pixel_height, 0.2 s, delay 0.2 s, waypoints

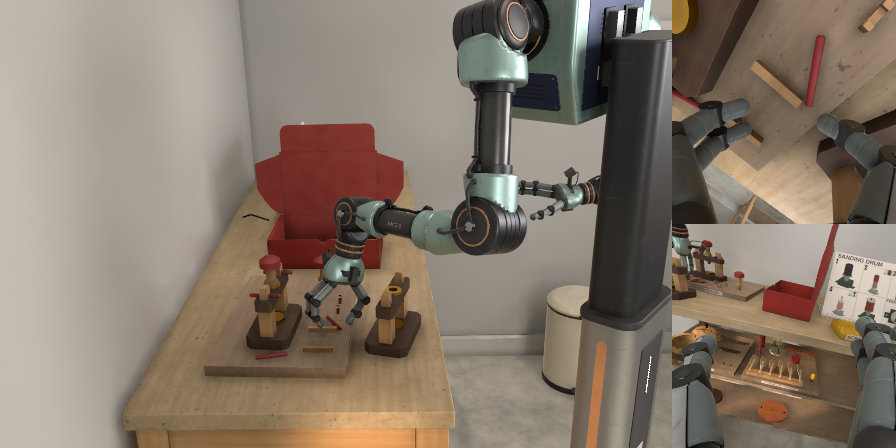R 488 589 1698, -100 7 -7, -8 -24 97, 126, tips 0 -75 146, 12 74 147, -12 74 147. L -35 672 1226, -24 96 -13, 84 27 47, 59, tips 0 39 137, 12 -37 138, -12 -37 138. Base. Camera 727, -2 35 94, 100 5 0

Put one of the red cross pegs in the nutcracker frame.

R525201138i500500500 L328299085508525476472t500488492i500518493m500517493 B500500500
